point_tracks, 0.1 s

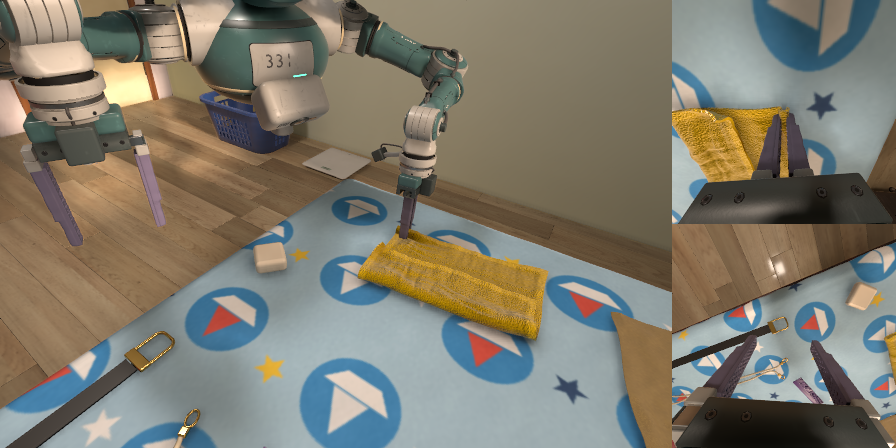R -266 1 437, -3 82 58, 88 -25 40, 80. L 148 15 766, -4 86 51, 50 -42 76, 7. Camera 466, 3 -82 -58
0: (79.7, 128.3, 0.368)
1: (68.8, 234.4, 0.417)
2: (161.2, 213.7, 0.458)
10: (412.8, 178.2, 0.705)
11: (406.4, 227.4, 0.776)
12: (402.0, 232.9, 0.756)

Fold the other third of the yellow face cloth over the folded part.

0: (80.1, 128.3, 0.369)
1: (69.2, 234.2, 0.418)
2: (161.4, 213.5, 0.458)
10: (412.4, 178.9, 0.708)
11: (406.1, 227.6, 0.780)
12: (401.5, 233.3, 0.759)
